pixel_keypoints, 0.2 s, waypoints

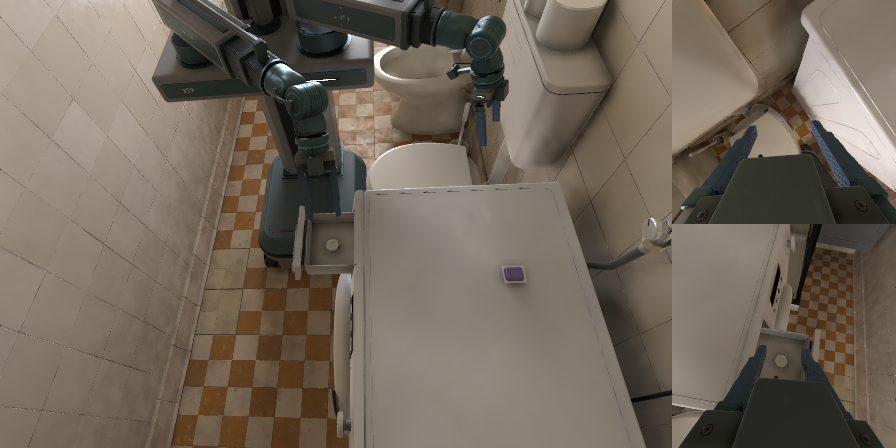R -27 -27 847, 13 90 42, -99 11 7, 50. L 383 -237 954, 33 59 74, -52 76 -38, 80. Camera 1638, -12 -50 -86

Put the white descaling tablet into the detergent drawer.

done
